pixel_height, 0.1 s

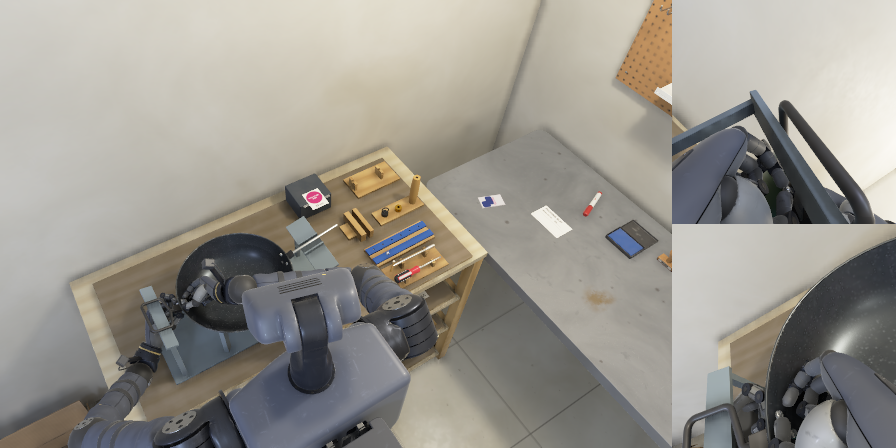R -386 1302 758, -81 48 -33, -13 40 91, 4, tips 17 33 106, 18 61 108, 6 44 74, -10 40 66, -21 39 60. L -390 1301 760, 82 -35 46, 53 14 -84, 0, tips 17 -36 106, 19 -54 107, 7 -44 65, -10 -43 57, -22 -41 52. Base. Camera 1478, 1 78 62, 100 -2 0

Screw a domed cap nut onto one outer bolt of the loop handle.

R181302176500500500499t500502500i500498500m500500500r500500500l500500500 L180300178500500500501t502496499i501503498m500500500r500500500l500500500 B500500500
